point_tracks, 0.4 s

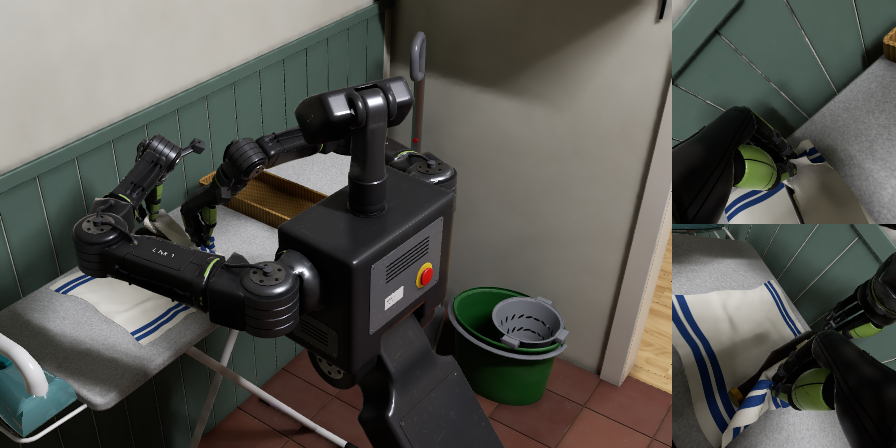R -278 33 1705, 1 84 55, -98 -9 15, 0, tips 16 42 125, 21 55 126, 4 50 127, -12 47 122, -28 49 109. L -409 -22 1792, 0 83 55, 71 39 -59, 0, tips 15 -39 125, 23 -52 126, 4 -50 126, -13 -47 121, -28 -49 109. Base. Camera 1947, 0 -83 -55
0: (196.3, 189.6, 1.639)
1: (206.7, 239.3, 1.703)
2: (197.5, 238.4, 1.707)
3: (0.016, 0.042, 0.125)
4: (0.021, 0.055, 0.126)
5: (0.004, 0.050, 0.127)
6: (-0.012, 0.047, 0.122)
7: (-0.028, 0.049, 0.109)
10: (141.9, 165.4, 1.726)
11: (151.9, 214.6, 1.786)
12: (146.7, 211.2, 1.798)
13: (0.015, -0.039, 0.125)
14: (0.023, -0.052, 0.126)
15: (0.004, -0.050, 0.126)
16: (-0.013, -0.047, 0.121)
17: (-0.028, -0.049, 0.109)
base: (0.000, 0.000, 0.000)

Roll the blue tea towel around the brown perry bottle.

0: (175.9, 213.4, 1.617)
1: (187.3, 262.6, 1.682)
2: (177.8, 262.2, 1.683)
3: (0.016, 0.059, 0.119)
4: (0.020, 0.046, 0.123)
5: (0.005, 0.043, 0.123)
10: (120.3, 186.0, 1.698)
11: (131.4, 235.2, 1.759)
12: (126.1, 231.7, 1.770)
13: (0.016, -0.055, 0.119)
14: (0.021, -0.042, 0.122)
15: (0.004, -0.046, 0.123)
